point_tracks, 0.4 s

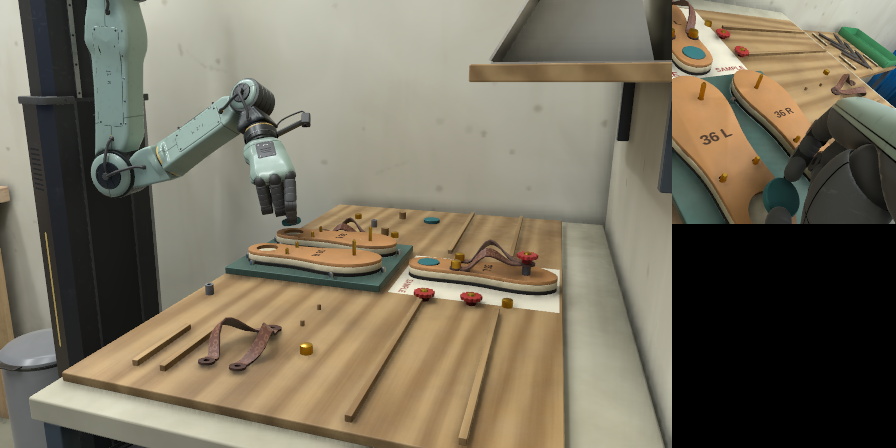R -86 -3 1119, 18 95 26, 16 23 -96, 16, tips 23 31 129, 23 80 131, 8 54 78, -13 50 69. Base. Camera 343, 0 -97 -25
0: (276.6, 159.2, 1.088)
1: (288.6, 219.2, 1.136)
2: (290.3, 223.5, 1.101)
3: (0.023, 0.031, 0.129)
4: (0.023, 0.080, 0.131)
5: (0.008, 0.054, 0.078)
6: (-0.013, 0.050, 0.069)
base: (0.000, 0.000, 0.000)

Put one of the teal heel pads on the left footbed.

0: (278.9, 159.3, 1.093)
1: (291.2, 219.7, 1.135)
2: (292.3, 222.3, 1.115)
3: (0.022, 0.035, 0.127)
4: (0.024, 0.075, 0.129)
6: (-0.013, 0.050, 0.070)
